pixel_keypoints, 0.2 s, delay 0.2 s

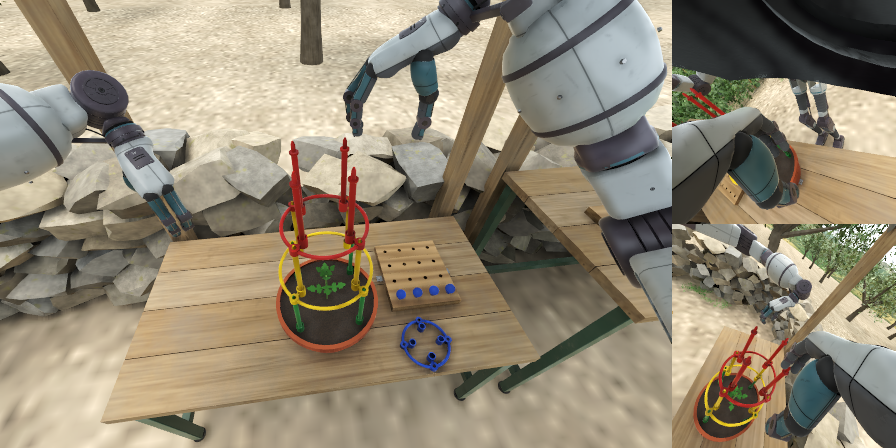R 94 -175 488, 0 70 72, -98 -15 14, 87, tips 21 6 153, 33 112 155, 9 115 154. L -368 -11 605, 1 71 70, -77 -44 46, 56, tips 22 -19 153, 33 -96 154, 9 -96 154. Head 3 46. Camera 909, 0 -70 -72

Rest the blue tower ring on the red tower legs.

R603322566609420562563415545t500509500i500489500m500488500 L308424501328481498343502503t500500500i500500500m500500500
